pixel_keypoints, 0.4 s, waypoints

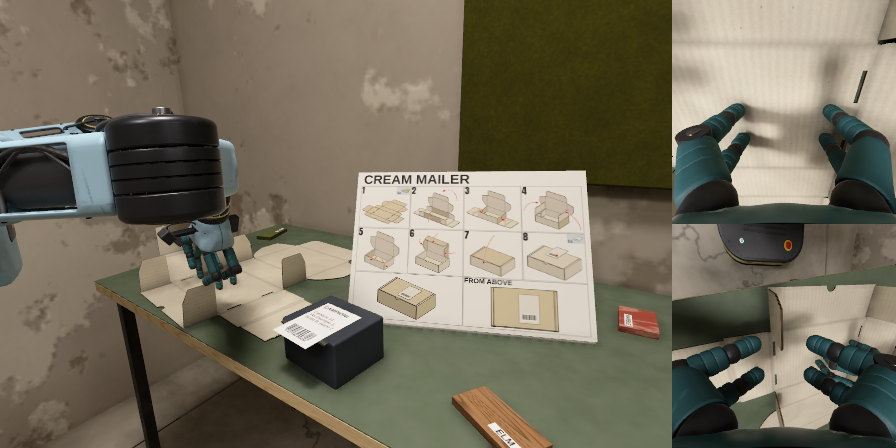R -247 100 756, -20 85 49, -66 -48 57, 39, tips 19 -28 112, 19 28 113, -19 28 112, -19 -28 112. L -293 128 956, 5 96 26, -69 -16 70, 81, tips 18 48 131, 19 -49 131, -19 -48 131, -19 49 131. Base. Camera 374, -4 -97 -26

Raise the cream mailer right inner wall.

R432522483435615481416586486t500499501i500500500m500500500r500499500 L374514505371576507391593502t500503500i500497500m500497500r500502500 B500500500
